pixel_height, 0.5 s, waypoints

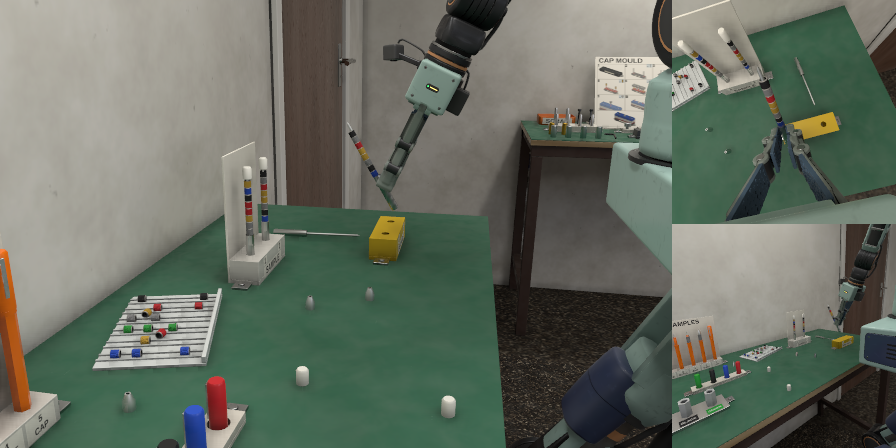R 83 205 935, -40 91 10, 22 -1 98, 10. Base. Camera 340, 0 29 96, 100 0 0

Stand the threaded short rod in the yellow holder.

R398173122508509533490 B500500500
